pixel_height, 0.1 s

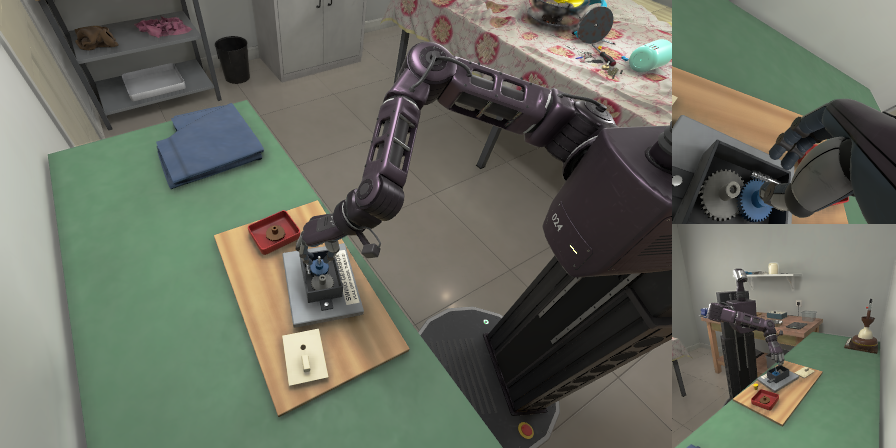R -19 616 415, -3 100 0, -100 -3 7, 20, tips 12 23 104, 20 56 105, 5 56 105, -9 34 55, -18 34 49. Camera 738, 2 77 63, 100 -3 0

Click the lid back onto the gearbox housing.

R314278122496491499500t500500500i499500500m500500500r500500500l500500500
